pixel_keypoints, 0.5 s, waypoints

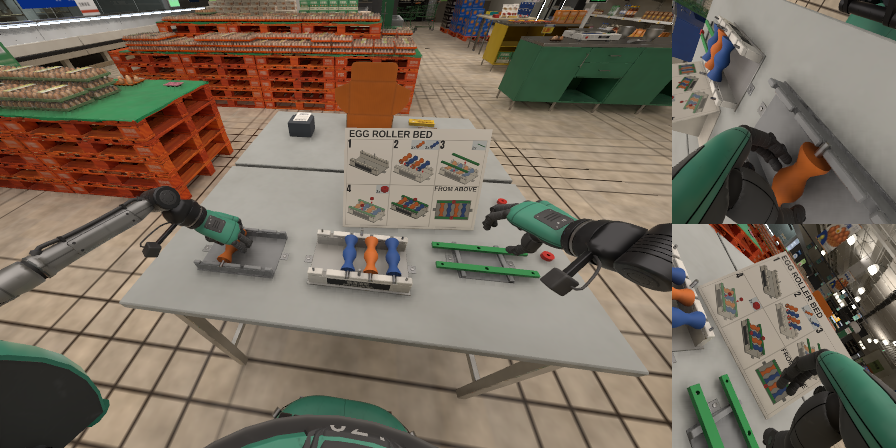R 357 27 484, 14 35 93, -41 -83 38, 46, tips 15 16 125, 23 77 125, 6 77 125, -10 40 66, -21 39 60. L -299 61 648, -14 38 91, -97 -23 -6, 47, tips 15 -15 124, 24 -78 126, 6 -77 126, -10 -40 66, -22 -39 60. Base. Camera 540, -1 -69 -72

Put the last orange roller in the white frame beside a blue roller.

R702485500675539497652496502t500500500i500500500m500500500l500500500 L383508499390527501403532498t500491500i500511500m500512500l500500500 B500500500
